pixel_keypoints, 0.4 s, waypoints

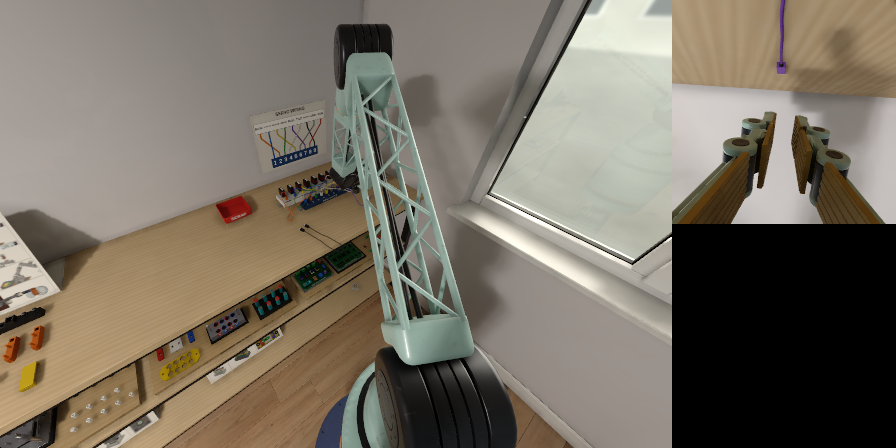R 237 -250 1236, 62 -16 77, -69 -57 44, 20. Base. Camera 752, 0 -73 -68

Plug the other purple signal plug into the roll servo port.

R536443555550442548544438549 B500500500
